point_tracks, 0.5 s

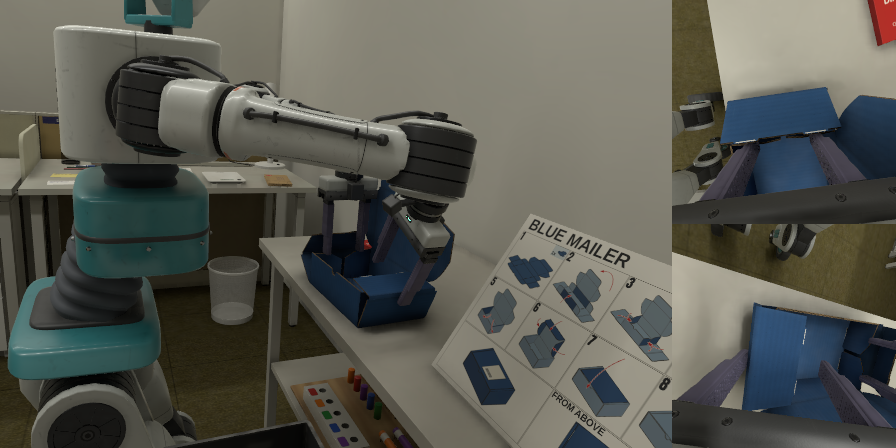R 110 104 1003, -26 76 60, -37 -65 66, 104. L 18 54 1187, -7 96 27, 90 -6 44, 73. Base. Camera 447, 8 -96 -27
0: (412.8, 230.3, 0.931)
1: (405.5, 300.1, 0.961)
2: (377.7, 254.2, 1.044)
10: (346.5, 195.8, 1.155)
11: (360.3, 244.8, 1.207)
12: (324.5, 247.9, 1.166)
base: (0.000, 0.000, 0.000)

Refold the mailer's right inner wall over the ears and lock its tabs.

0: (405.7, 226.7, 0.952)
1: (398.4, 290.3, 0.983)
2: (379.2, 264.9, 1.042)
10: (345.1, 199.7, 1.156)
11: (358.7, 248.5, 1.208)
12: (322.6, 251.6, 1.167)
